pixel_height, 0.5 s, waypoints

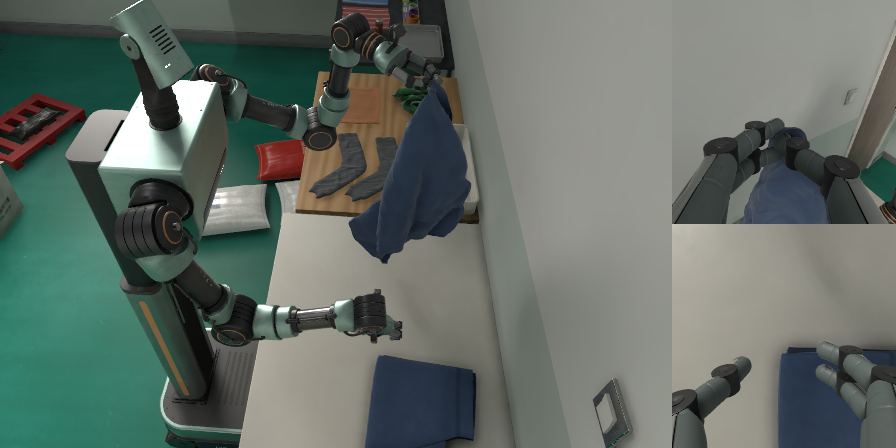R 123 1180 682, 16 93 33, 99 -12 -11, 59, tips 0 -39 145, 12 38 147, -12 37 147. L 220 635 991, 77 20 -61, -62 0 -78, 0, tips 0 -2 144, 12 -8 149, -12 -8 142. Base. Camera 1336, 1 74 67, 100 -1 0

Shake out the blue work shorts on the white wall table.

R377331157t500500500i500500500m500500500 L431083701500500500500t500474481i500532482m500506497 B500500500
